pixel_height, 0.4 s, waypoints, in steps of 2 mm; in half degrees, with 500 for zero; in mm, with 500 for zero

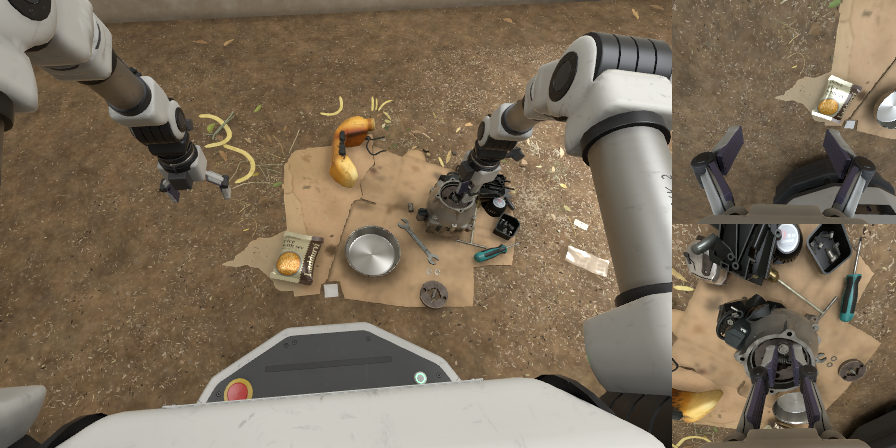R 334 752 516, 0 100 0, 33 0 -94, 18. L -287 629 421, 0 100 0, 100 0 8, 96. Camera 900, 0 87 49, 100 0 0

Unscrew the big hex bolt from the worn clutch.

R463190074500578500501 L201196136500500500500
